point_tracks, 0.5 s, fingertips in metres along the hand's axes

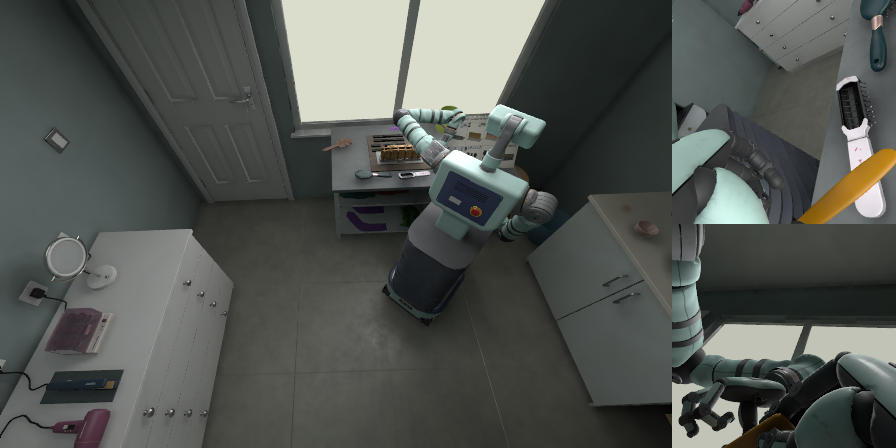R 667 -343 1530, -78 -44 45, 0 -72 -70, 0, tips 13 33 104, 19 43 106, 3 45 105. L 575 -393 1569, 7 61 79, 61 -65 45, 18, tips 14 -18 91, 14 -61 92, 5 -37 62. Base. Camera 1996, -4 -57 -82
0: (479.2, 167.9, 1.477)
1: (456.5, 161.9, 1.537)
2: (457.6, 158.7, 1.523)
3 thumb: (0.013, 0.033, 0.104)
4 index: (0.019, 0.043, 0.106)
5 middle: (0.003, 0.045, 0.105)
10: (442.5, 134.6, 1.474)
11: (439.1, 151.1, 1.578)
12: (436.0, 154.8, 1.561)
13 thumb: (0.014, -0.018, 0.091)
14 index: (0.014, -0.061, 0.092)
15 middle: (0.005, -0.037, 0.062)
base: (0.000, 0.000, 0.000)

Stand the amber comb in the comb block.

0: (479.2, 167.9, 1.477)
1: (456.5, 161.9, 1.537)
2: (457.6, 158.6, 1.523)
3 thumb: (0.015, 0.044, 0.100)
4 index: (0.018, 0.036, 0.103)
5 middle: (0.003, 0.041, 0.102)
10: (444.6, 127.1, 1.438)
11: (441.0, 144.5, 1.541)
12: (437.8, 148.3, 1.524)
14 index: (0.013, -0.060, 0.092)
15 middle: (0.006, -0.036, 0.062)
